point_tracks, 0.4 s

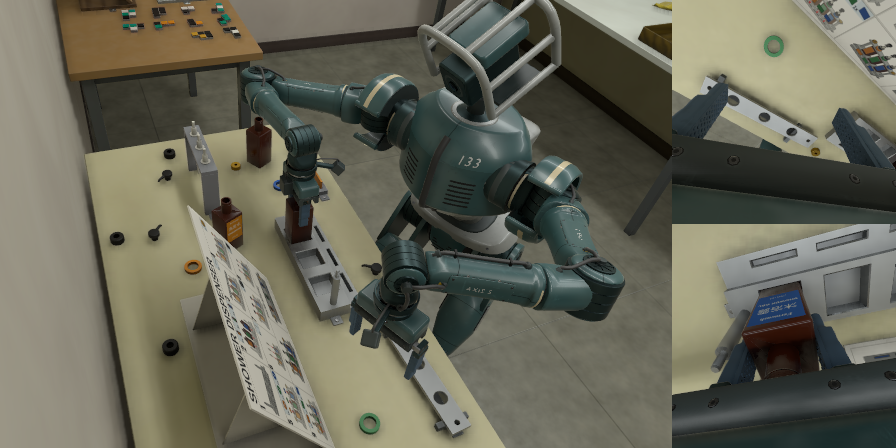R -88 -27 1301, -9 71 69, 39 66 -63, 51. L 78 210 928, -9 72 69, -73 -52 44, 110. Base. Camera 995, 9 -72 -69
0: (300.1, 172.3, 1.217)
1: (292.5, 202.2, 1.323)
2: (303.1, 221.7, 1.278)
10: (392.9, 304.0, 0.845)
11: (352.5, 324.4, 0.957)
12: (411.8, 372.1, 0.900)
base: (0.000, 0.000, 0.000)

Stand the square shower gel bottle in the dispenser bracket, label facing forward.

0: (299.9, 175.7, 1.224)
1: (292.8, 205.9, 1.328)
2: (302.5, 223.9, 1.286)
